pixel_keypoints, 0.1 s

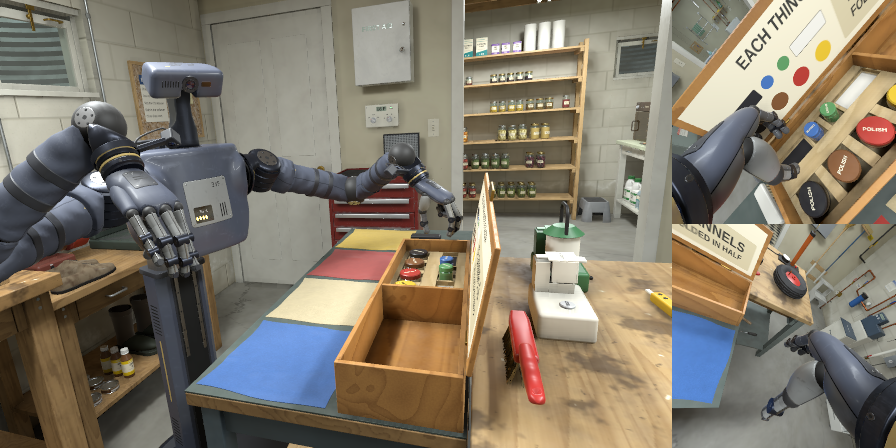R -248 50 621, 7 97 25, 78 10 -62, 96, tips 15 -12 123, 21 106 124, 4 106 125, -13 107 122, -28 104 102. L 270 16 1108, 9 97 23, -81 -7 59, 50, tips 15 -14 124, 24 -79 126, 7 -79 126, -10 -40 66, -21 -39 60. Base. Camera 432, -7 -97 -25

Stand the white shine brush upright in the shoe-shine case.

R319429500 L598438516587502519613507509t500500500i500500500m500500500r500500499l501500499 B500500500
